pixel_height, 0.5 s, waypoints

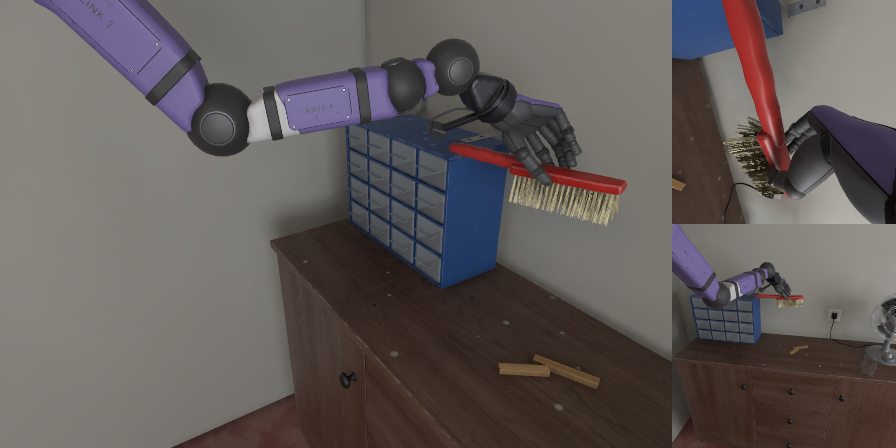R 325 259 672, 48 77 -43, 68 -2 73, 30, tips 16 21 122, 22 66 123, 3 66 123, -13 59 119, -27 60 108. Camera 579, -2 44 90, 100 5 0

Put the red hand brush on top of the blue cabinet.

R536126372508518500485t499527491i499485496m501486494r500498500l500500500
